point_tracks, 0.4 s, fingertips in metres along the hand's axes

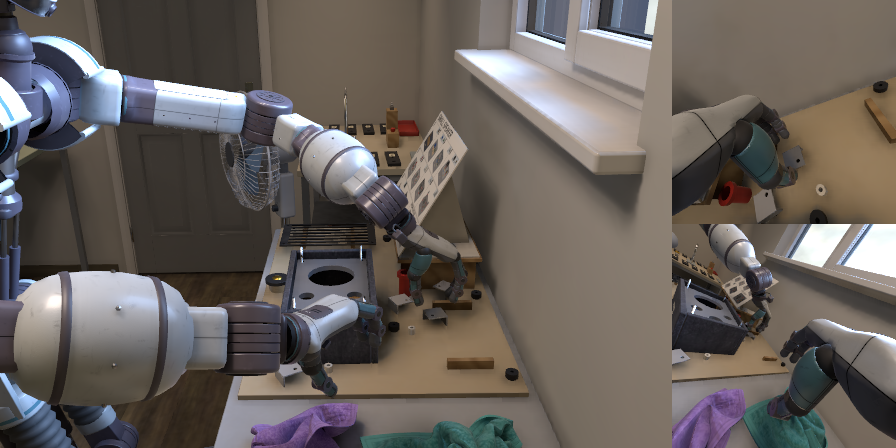R 19 209 980, 34 69 64, 59 -68 43, 81, tips 21 7 153, 34 109 155, 9 108 155. L 216 155 1389, 3 93 37, -96 13 -25, 55, tips 21 -20 153, 33 -95 154, 9 -96 154. Base. Camera 1588, -3 -93 -37
0: (320.2, 311.6, 0.904)
1: (328.1, 385.2, 0.958)
2: (366.3, 334.2, 1.002)
3 thumb: (0.021, 0.007, 0.153)
4 index: (0.034, 0.109, 0.155)
5 middle: (0.009, 0.108, 0.155)
10: (436.2, 243.5, 1.345)
11: (418.7, 296.9, 1.379)
12: (450.4, 291.5, 1.398)
13 thumb: (0.021, -0.020, 0.153)
14 index: (0.033, -0.095, 0.154)
15 middle: (0.009, -0.096, 0.154)
base: (0.000, 0.000, 0.000)

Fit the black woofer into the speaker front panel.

0: (320.5, 310.7, 0.903)
1: (328.6, 384.3, 0.958)
2: (366.7, 333.3, 1.001)
5 middle: (0.009, 0.109, 0.155)
10: (436.9, 242.3, 1.344)
11: (419.4, 295.8, 1.378)
12: (451.1, 290.4, 1.397)
